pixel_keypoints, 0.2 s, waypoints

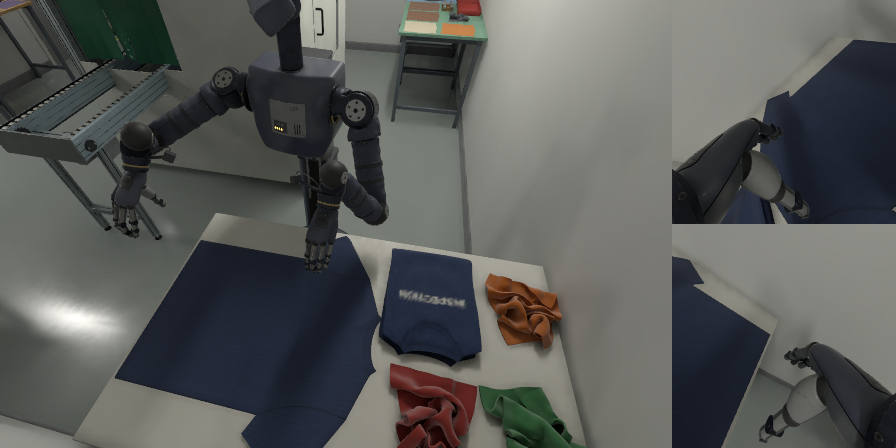R -522 -16 895, 1 66 75, -32 72 -62, 96, tips 15 -12 123, 21 106 124, 4 106 125, -13 107 122, -28 104 102. L -52 75 903, 1 66 75, 32 -71 62, 96, tips 15 12 123, 21 -106 124, 4 -106 125, -13 -107 122, -28 -104 102. Base. Camera 1767, -1 -66 -75

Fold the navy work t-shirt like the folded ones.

R292442501326469500298513500 L477496500487515500472563500 B500500567
